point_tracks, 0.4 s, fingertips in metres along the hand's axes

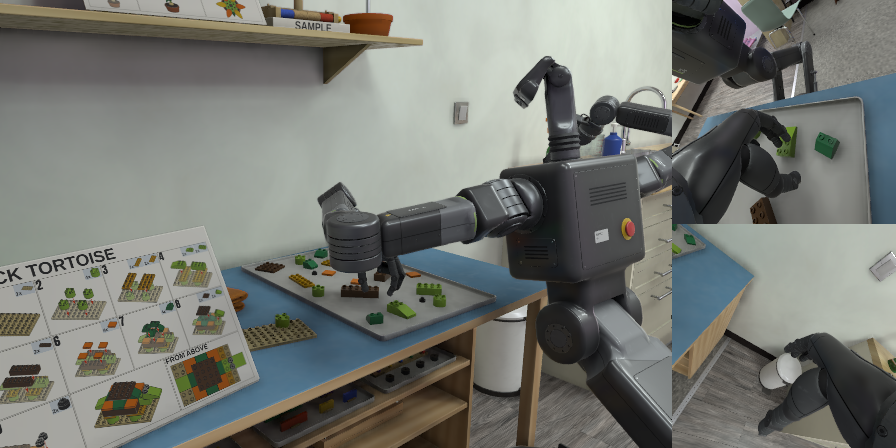R 677 -146 1703, 0 97 23, -58 -19 79, 96, tips 15 -12 123, 21 106 124, 4 106 125, -13 107 122, -28 104 102. L 98 148 1316, 0 97 23, -96 -7 29, 44, tips 15 -17 124, 24 -76 125, 6 -76 125, -10 -40 66, -22 -39 59. Base. Camera 1254, 0 -97 -23
0: (564.4, 134.1, 1.675)
1: (578.5, 176.9, 1.657)
2: (543.8, 172.2, 1.749)
3 thumb: (0.015, -0.012, 0.123)
4 index: (0.021, 0.106, 0.124)
5 middle: (0.004, 0.106, 0.125)
6 ring: (-0.013, 0.107, 0.122)
7 little: (-0.028, 0.104, 0.102)
10: (378.2, 236.8, 1.287)
11: (364.0, 285.5, 1.325)
12: (391.0, 288.2, 1.306)
13 thumb: (0.015, -0.017, 0.124)
14 index: (0.024, -0.076, 0.125)
15 middle: (0.006, -0.076, 0.125)
16 ring: (-0.010, -0.040, 0.066)
17 little: (-0.022, -0.039, 0.059)
base: (0.000, 0.000, 0.000)

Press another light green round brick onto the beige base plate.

0: (564.4, 134.2, 1.676)
1: (578.5, 176.9, 1.658)
2: (543.8, 172.3, 1.749)
10: (411.8, 234.0, 1.315)
11: (398.5, 280.7, 1.360)
12: (422.8, 285.7, 1.325)
16 ring: (-0.010, -0.041, 0.065)
17 little: (-0.021, -0.039, 0.059)
